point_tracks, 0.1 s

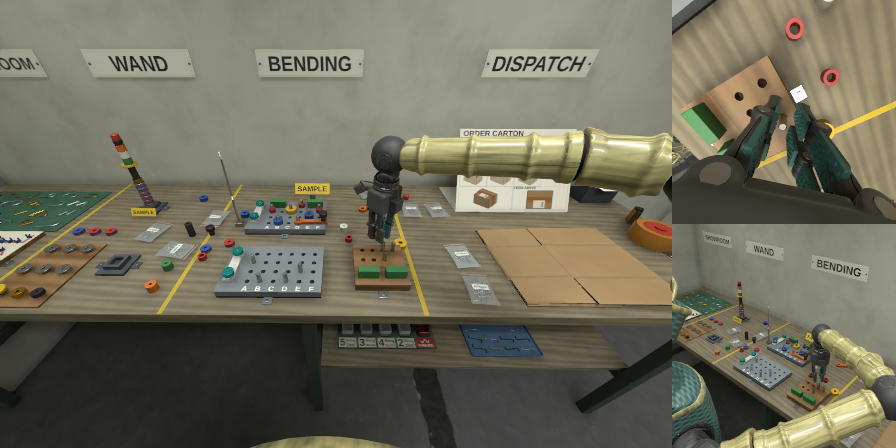R 124 24 727, 0 79 61, 72 -42 55, 19. Base. Head 7 37. Camera 1322, 0 -80 -60
0: (383.2, 195.4, 0.654)
1: (374.0, 234.2, 0.717)
2: (382.3, 228.3, 0.738)
base: (0.000, 0.000, 0.000)
head: (0.121, 0.644)

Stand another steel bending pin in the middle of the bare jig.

0: (384.5, 197.8, 0.659)
1: (375.1, 236.2, 0.722)
2: (383.3, 230.2, 0.743)
